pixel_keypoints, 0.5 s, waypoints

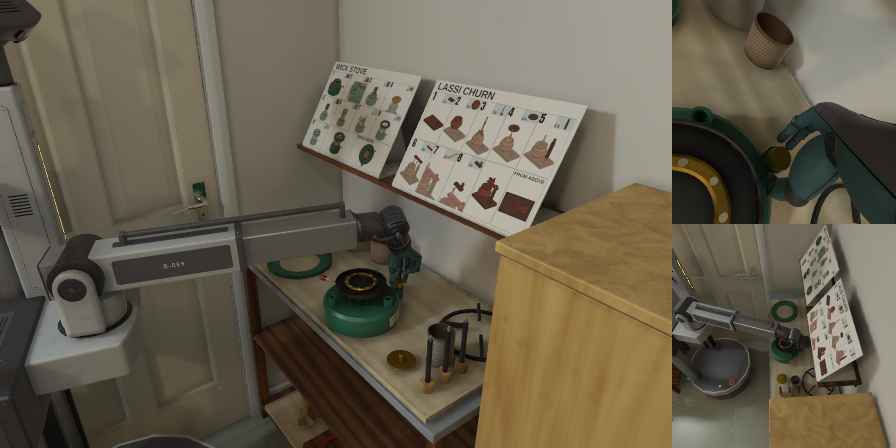R 175 161 1398, -5 96 29, 49 -23 84, 44, tips 15 18 122, 24 77 123, 6 77 123, -8 32 78, -18 32 71. Base. Camera 845, -3 -90 -43

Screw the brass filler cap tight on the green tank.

R563523501558589501563578499t500501500i500500500m500499500r500500499l500500500 B500500500
